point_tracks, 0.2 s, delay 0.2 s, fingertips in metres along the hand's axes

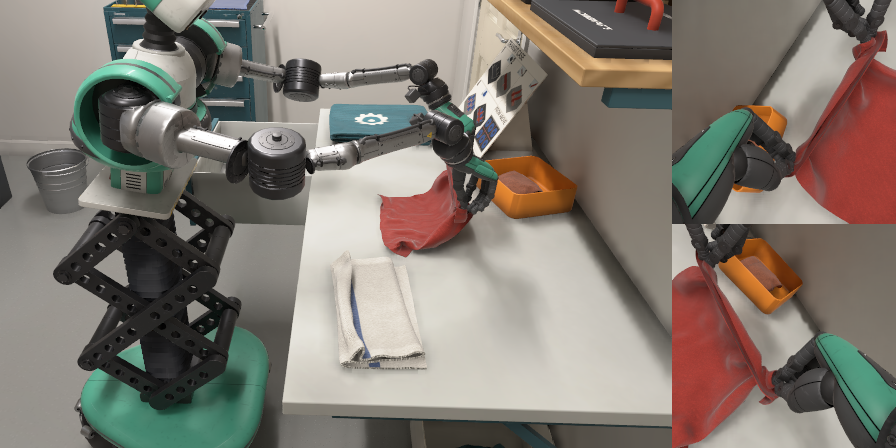R 276 -43 1248, -3 85 52, 88 -22 42, 0, tips 13 42 123, 21 49 125, 2 47 124, -13 46 122, -28 49 109. L 286 -156 1433, -2 86 51, -86 -28 43, 0, tips 13 -40 123, 22 -49 125, 5 -50 126, -13 -47 121, -28 -49 109. Base. Camera 1520, 2 -86 -51
0: (473.9, 150.6, 1.185)
1: (461.4, 203.5, 1.243)
2: (468.8, 201.5, 1.252)
3 thumb: (0.013, 0.042, 0.123)
4 index: (0.021, 0.049, 0.125)
5 middle: (0.002, 0.047, 0.124)
6 ring: (-0.013, 0.046, 0.122)
7 little: (-0.028, 0.049, 0.109)
10: (458.5, 111.7, 1.371)
11: (448.5, 157.9, 1.437)
12: (456.2, 159.8, 1.429)
13 thumb: (0.013, -0.040, 0.123)
14 index: (0.022, -0.049, 0.125)
15 middle: (0.005, -0.050, 0.126)
16 ring: (-0.013, -0.047, 0.121)
17 little: (-0.028, -0.049, 0.109)
base: (0.000, 0.000, 0.000)

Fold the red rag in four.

0: (457.3, 152.9, 1.190)
1: (444.3, 205.4, 1.248)
2: (452.6, 204.1, 1.255)
3 thumb: (0.022, 0.081, 0.099)
4 index: (0.018, 0.025, 0.112)
5 middle: (0.005, 0.039, 0.119)
10: (444.8, 113.8, 1.376)
11: (434.3, 159.6, 1.442)
12: (442.2, 161.3, 1.435)
13 thumb: (0.021, -0.079, 0.099)
14 index: (0.017, -0.024, 0.111)
15 middle: (0.005, -0.037, 0.118)
